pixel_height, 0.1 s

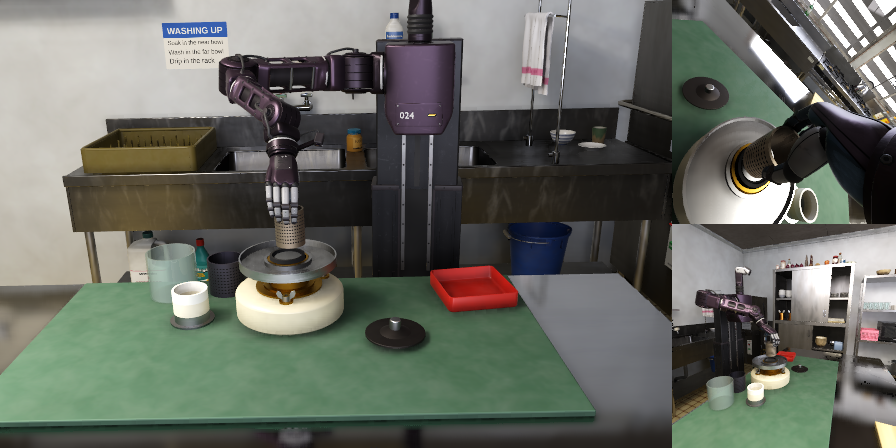R -98 373 1171, 0 100 0, 7 0 -100, 53, tips 13 7 104, 18 71 105, 3 73 105, -11 68 102, -23 69 92. Base. Camera 601, -1 32 95, 100 2 0

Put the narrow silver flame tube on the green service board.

R307210236500496500485t500518498i500490499m500493499r500497500 B500500500
